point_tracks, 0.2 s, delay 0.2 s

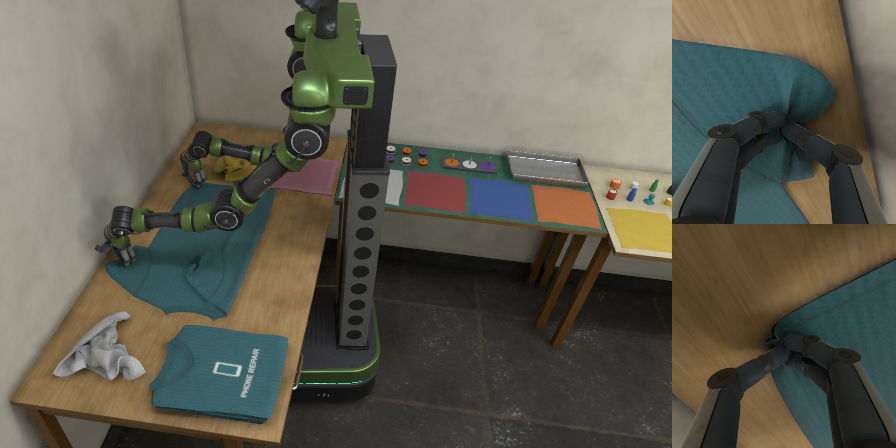R -581 -161 2199, -5 76 65, 88 34 -34, 0, tips 0 -4 140, 12 8 143, -12 7 143. L -732 128 1852, -5 76 65, -79 -42 44, 0, tips 0 7 141, 12 -8 144, -12 -8 144. Base. Camera 2113, 5 -76 -65
0: (190.1, 159.7, 2.121)
1: (192.0, 183.2, 2.202)
2: (195.8, 184.7, 2.195)
3: (0.000, -0.004, 0.140)
4: (0.012, 0.008, 0.143)
5: (-0.012, 0.007, 0.143)
10: (116.2, 234.2, 1.773)
11: (122.0, 258.6, 1.856)
12: (125.6, 261.2, 1.847)
13: (0.000, 0.007, 0.141)
14: (0.012, -0.008, 0.144)
15: (-0.012, -0.008, 0.144)
base: (0.000, 0.000, 0.000)

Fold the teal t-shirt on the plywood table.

0: (190.8, 160.3, 2.121)
1: (192.7, 183.8, 2.202)
2: (196.5, 185.3, 2.195)
3: (0.000, 0.008, 0.134)
4: (0.012, -0.004, 0.139)
5: (-0.012, -0.003, 0.139)
10: (117.2, 235.5, 1.773)
11: (123.1, 259.9, 1.856)
12: (126.7, 262.5, 1.847)
13: (0.000, -0.007, 0.134)
14: (0.012, 0.005, 0.139)
15: (-0.012, 0.004, 0.139)
